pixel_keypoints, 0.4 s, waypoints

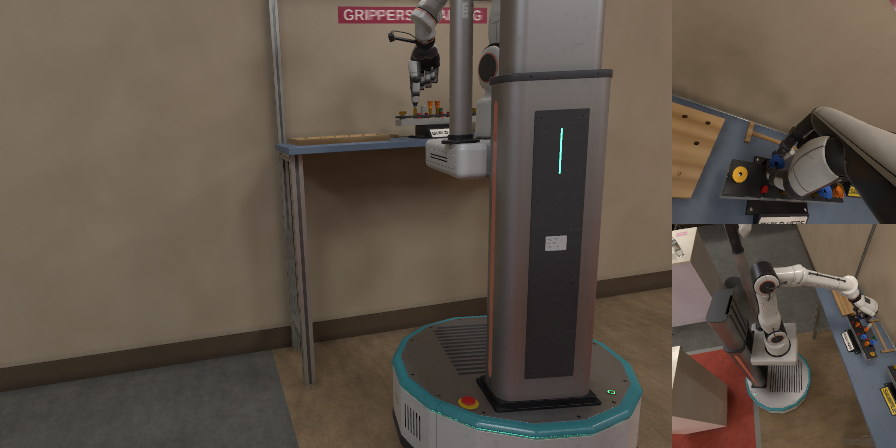R 294 -450 1749, 5 96 26, 10 -26 96, 5, tips 31 45 177, 30 86 179, 8 57 91, -14 54 84, -30 53 77. Base. Camera 934, -5 -98 -21

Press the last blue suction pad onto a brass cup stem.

R580261500580313503580313497t501513497i499488496m500499501r500500499l501500500 B500500500
